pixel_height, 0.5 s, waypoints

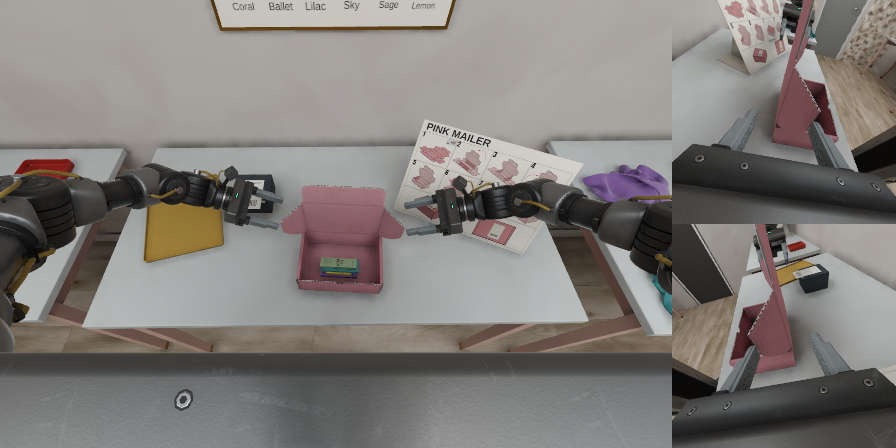R 196 651 410, -91 42 5, 5 -1 100, 72. L -160 652 429, 91 42 -5, -6 0 -100, 72. Base. Head 0 59. Camera 830, 0 86 52, 100 0 0

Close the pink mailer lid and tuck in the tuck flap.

R396223178500500500500 L288218178500500500500 B500500500
